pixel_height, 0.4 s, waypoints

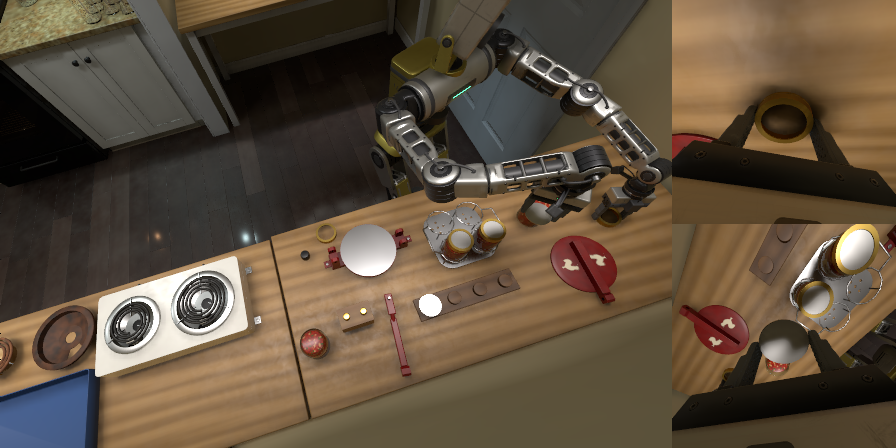R 473 783 397, 0 100 0, -91 0 41, 66. L 828 1016 491, -1 99 -16, 100 0 -4, 73. Base. Camera 1030, -8 89 44, 100 9 0

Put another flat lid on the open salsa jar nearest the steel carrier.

R555183239500451500495 L608215014500500500487 B500500500
